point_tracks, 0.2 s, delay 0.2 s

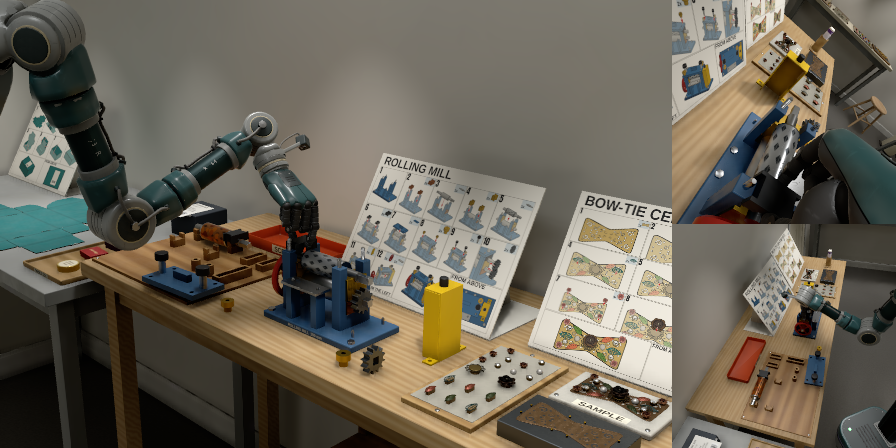R -70 30 1619, 0 96 28, 69 20 -70, 15, tips 17 26 124, 17 67 125, 6 45 62, -10 43 55, -22 42 51. Base. Camera 648, 0 -96 -29
0: (298.3, 178.2, 1.586)
1: (293.4, 236.3, 1.632)
2: (305.1, 240.1, 1.607)
3: (0.017, 0.026, 0.124)
4: (0.017, 0.067, 0.125)
5: (0.006, 0.045, 0.062)
6: (-0.010, 0.043, 0.055)
7: (-0.022, 0.042, 0.051)
base: (0.000, 0.000, 0.000)

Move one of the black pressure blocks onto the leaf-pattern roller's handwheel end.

0: (298.3, 179.6, 1.587)
1: (296.0, 238.5, 1.627)
2: (302.7, 240.7, 1.613)
3: (0.019, 0.049, 0.117)
4: (0.019, 0.045, 0.118)
6: (-0.010, 0.044, 0.055)
7: (-0.021, 0.042, 0.051)
